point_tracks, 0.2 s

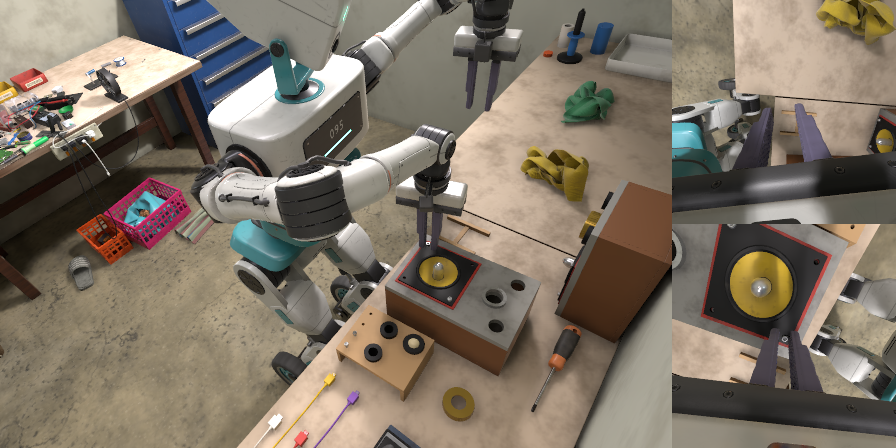R 202 39 923, 13 69 72, -91 -21 36, 15. L 335 -282 989, 12 68 72, 89 25 -39, 31. Base. Camera 853, -12 -69 -72
0: (429.5, 200.9, 0.837)
1: (435.6, 242.5, 0.917)
2: (419.9, 239.0, 0.929)
10: (484.9, 52.3, 0.902)
11: (489.4, 103.8, 0.979)
12: (467.0, 100.8, 0.999)
base: (0.000, 0.000, 0.000)

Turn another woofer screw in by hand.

0: (429.5, 201.0, 0.837)
1: (435.5, 239.5, 0.923)
2: (419.8, 241.9, 0.924)
10: (485.0, 52.2, 0.902)
11: (489.5, 103.7, 0.978)
12: (467.1, 100.6, 0.998)
